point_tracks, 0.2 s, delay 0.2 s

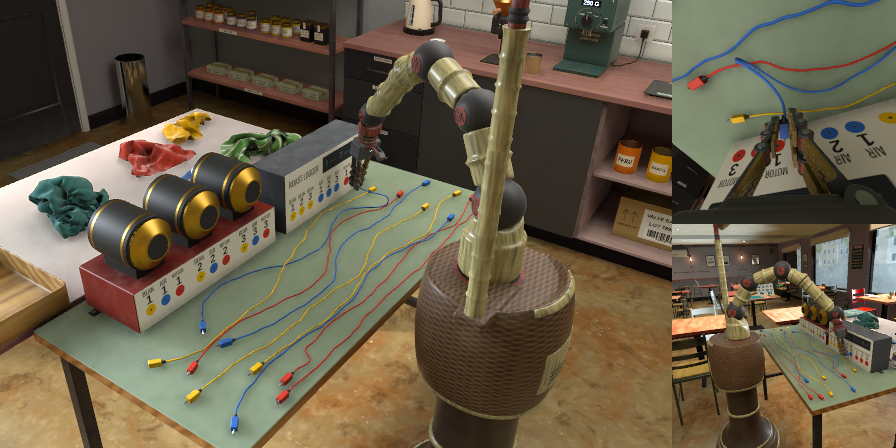R 75 -146 2285, -15 74 66, -78 32 -53, 13. Base. Camera 1135, 1 -86 -51
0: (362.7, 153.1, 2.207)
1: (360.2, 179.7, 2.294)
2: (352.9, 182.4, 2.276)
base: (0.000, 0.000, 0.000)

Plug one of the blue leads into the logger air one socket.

0: (349.1, 162.8, 2.144)
1: (343.2, 190.5, 2.226)
2: (339.5, 192.6, 2.213)
